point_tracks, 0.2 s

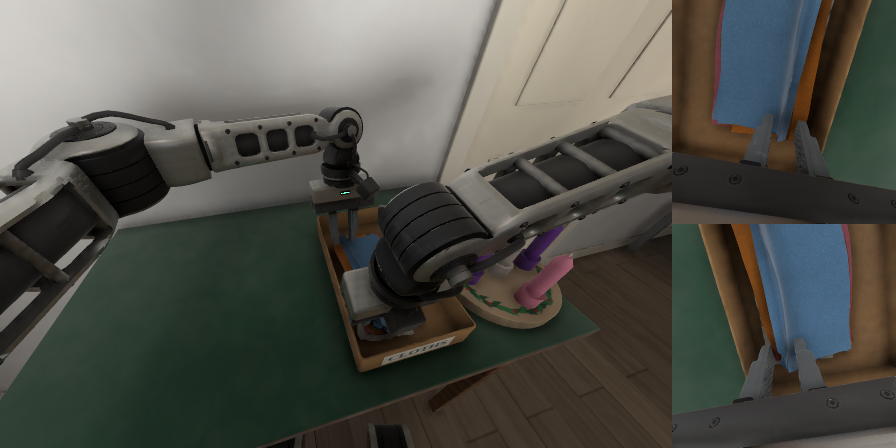R 60 135 338, -6 62 78, 97 -17 20, 25. L 16 26 464, 5 86 51, -97 17 -19, 25. Base. Head 0 41. Camera 1108, 0 -75 -66
0: (396.3, 279.2, 0.244)
1: (360.8, 316.3, 0.333)
2: (388.5, 309.0, 0.342)
10: (340.2, 179.9, 0.403)
11: (332.1, 237.4, 0.460)
12: (353.0, 233.4, 0.468)
base: (0.000, 0.000, 0.000)
head: (0.001, 0.721)

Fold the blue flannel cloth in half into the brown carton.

0: (397.7, 273.1, 0.236)
1: (361.4, 312.7, 0.326)
2: (389.6, 305.3, 0.335)
10: (340.6, 174.5, 0.395)
11: (332.1, 233.7, 0.451)
12: (353.4, 229.7, 0.460)
head: (-0.002, 0.720)
